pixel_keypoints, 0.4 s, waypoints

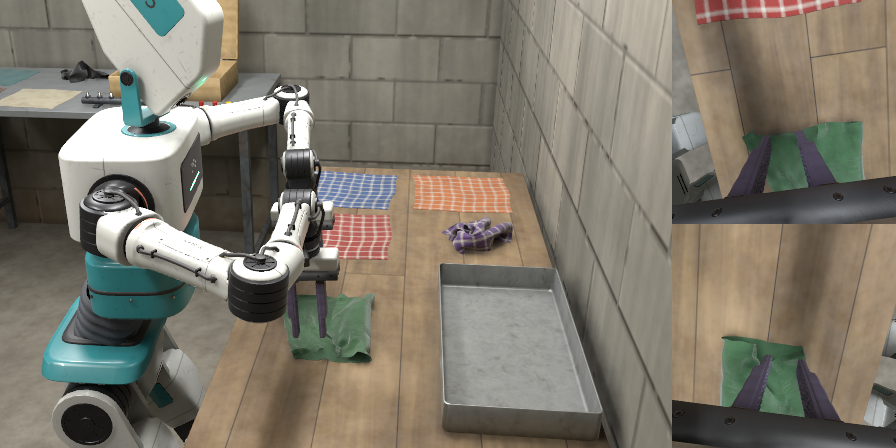R -51 204 1549, 6 91 40, -99 2 12, 40. L -61 112 1753, 6 91 41, 99 -1 -12, 40. Base. Camera 876, 0 -91 -41

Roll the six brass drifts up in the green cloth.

R477573507493655507462653506 L445501505460577505433575505 B500500500
